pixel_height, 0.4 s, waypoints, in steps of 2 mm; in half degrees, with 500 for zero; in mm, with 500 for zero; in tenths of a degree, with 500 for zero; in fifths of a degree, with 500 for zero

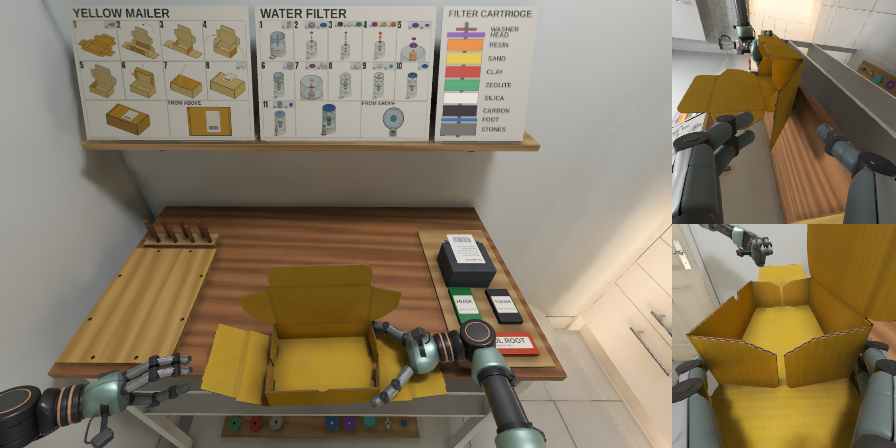R 77 670 302, -96 28 -3, -3 0 100, 126, tips 0 -86 139, 12 81 142, -12 80 143. L -301 612 239, 86 32 39, -30 95 -12, 69, tips 0 45 146, 12 -41 147, -12 -41 147. Base. Head 0 41. Camera 1563, 0 66 75, 100 0 0

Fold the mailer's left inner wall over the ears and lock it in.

R369358446500500500499t500510505i500493503m500490504 L207389449502489493491t500493500i500506500m500506500 B500500500
